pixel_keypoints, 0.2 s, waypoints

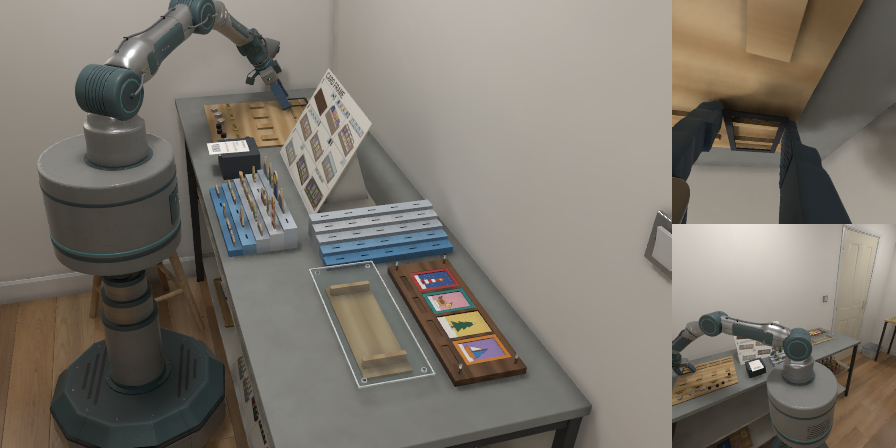R -188 -458 2552, 41 60 69, -23 -66 71, 71. Base. Camera 974, 3 -85 -52

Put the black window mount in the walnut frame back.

R431264497449310498445293496 B500500500
